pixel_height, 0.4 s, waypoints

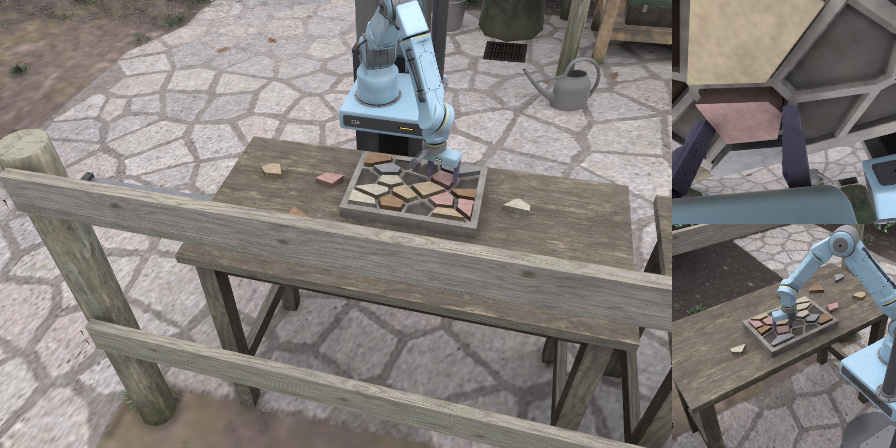R 221 1120 1379, 1 100 1, -86 0 51, 65. Base. Camera 1184, -4 69 72, 100 6 0

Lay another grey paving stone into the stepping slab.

R422173083500537501505 B500500500
